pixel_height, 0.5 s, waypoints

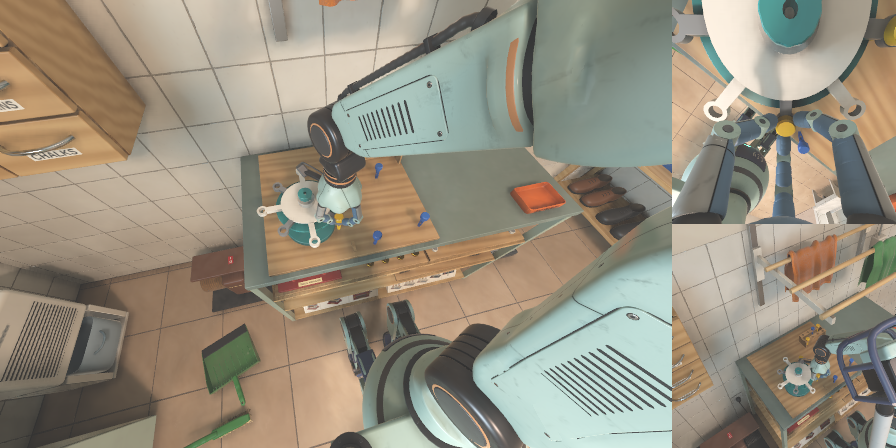R 7 461 284, 0 100 3, 88 -1 48, 21, tips 0 -17 146, 18 10 147, -16 9 146. Base. Camera 596, 0 87 50, 100 0 0

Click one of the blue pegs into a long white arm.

R345211161499497500513t500492500i503503500m494504501 B500500500
